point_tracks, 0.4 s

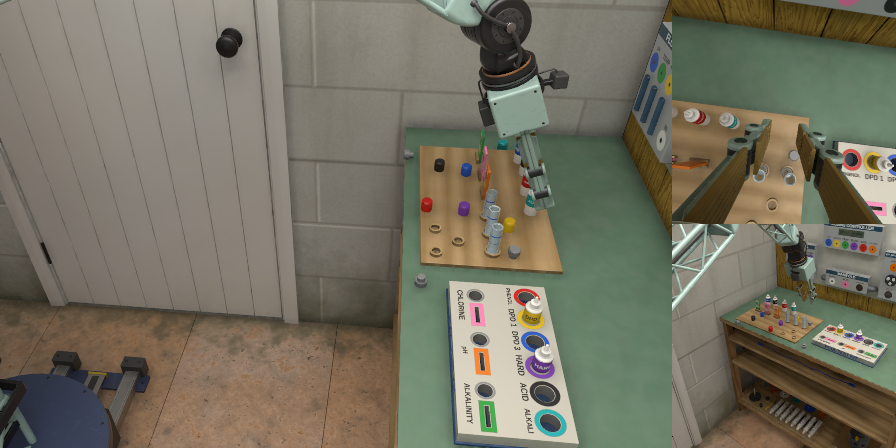R 376 -64 1120, 39 73 55, -11 63 -77, 40. Camera 821, 0 -77 -64
0: (524.9, 135.1, 1.054)
1: (537.0, 178.8, 1.143)
2: (541.9, 198.0, 1.097)

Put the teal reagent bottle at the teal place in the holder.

0: (522.7, 115.8, 1.131)
1: (536.1, 157.4, 1.219)
2: (540.8, 174.6, 1.173)
